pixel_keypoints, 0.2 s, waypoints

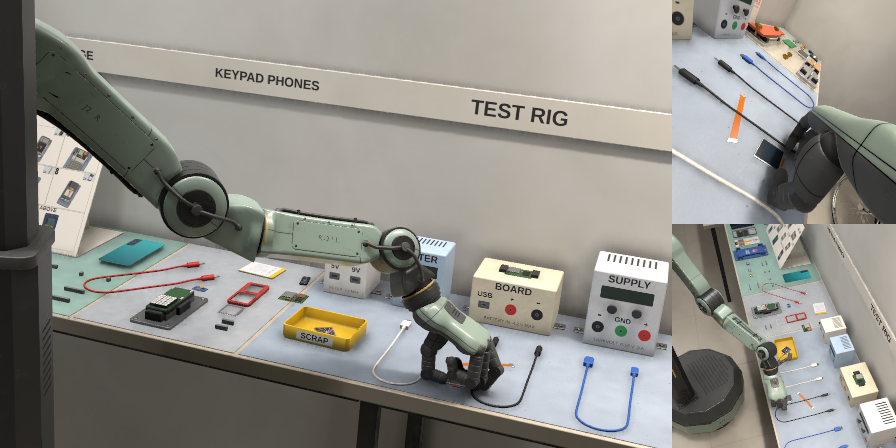R 202 274 1648, -6 95 30, 94 15 -30, 20, tips 22 28 129, 23 84 130, 8 52 89, -13 49 80. Camera 746, 7 -95 -30

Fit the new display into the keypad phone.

R626640508606734508632742507t500500500i500500500m500500500r500500500
